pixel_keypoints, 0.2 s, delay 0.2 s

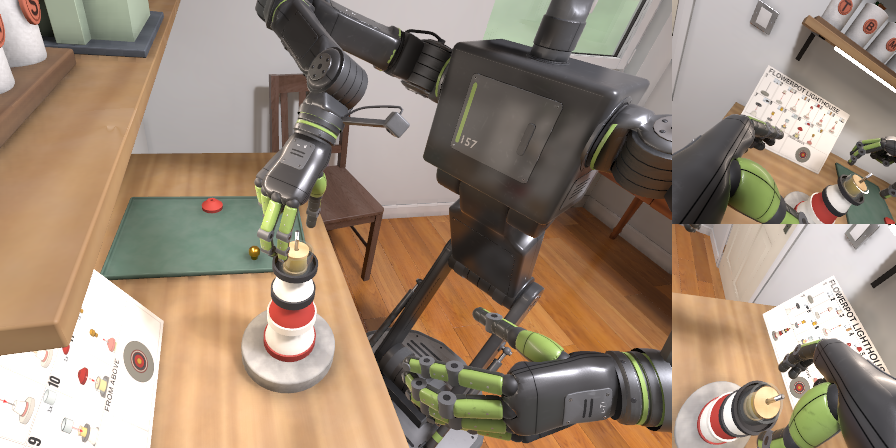R -59 16 556, -12 79 60, -48 48 -73, 71, tips 15 3 125, 24 89 126, 6 89 126, -10 41 61, -22 40 55. L 120 122 399, -63 -18 75, 76 -31 57, 96, tips 15 12 123, 21 -106 124, 4 -106 125, -13 -107 122, -28 -104 102. Base. Camera 625, 12 -80 -59

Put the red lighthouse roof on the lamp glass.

R440354581456446562418479581t500501500i500501500m500501500r500500503l501499504 L742765501644635501578716501 B500500500
